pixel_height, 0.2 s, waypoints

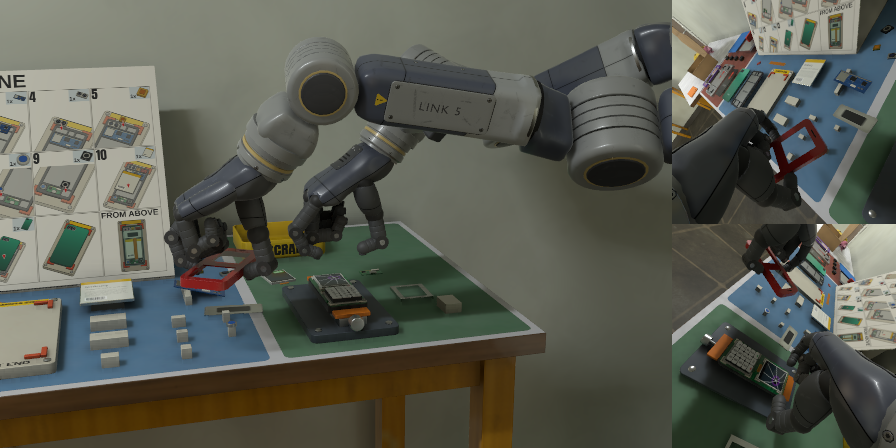R 1 320 1025, 0 100 0, -97 0 -24, 26, tips 16 18 106, 16 75 108, 6 43 74, -10 40 66, -21 39 59. L -121 295 884, 0 100 0, 96 0 -27, 28, tips 16 -17 110, 16 -76 109, 6 -45 63, -10 -43 55, -22 -42 50. Camera 375, 0 26 97, 100 1 0

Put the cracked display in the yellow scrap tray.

R330274038500500501501t500500500m500500500r500500500l500500500 L222276082500500500485t501489498i501510497m500500500r500500500l500500500
